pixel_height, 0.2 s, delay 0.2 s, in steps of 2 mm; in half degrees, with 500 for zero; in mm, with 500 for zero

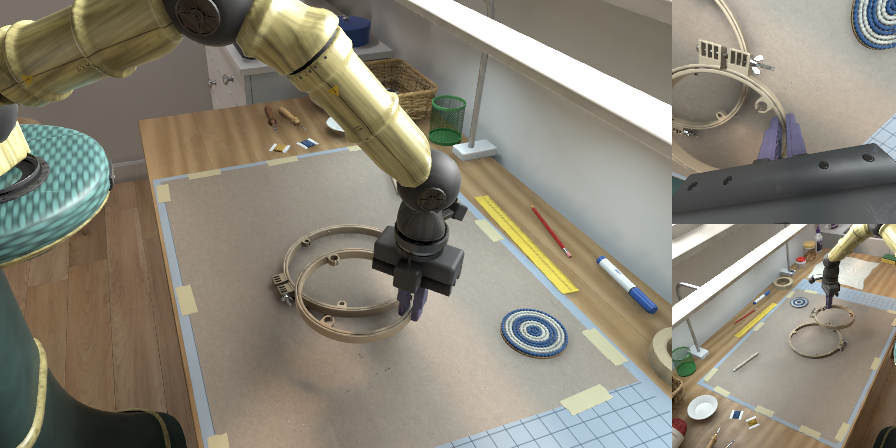R 107 572 600, -1 100 7, 88 4 -47, 8. Camera 1394, 0 58 82, 100 0 0

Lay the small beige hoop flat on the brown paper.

R433350409494471497492
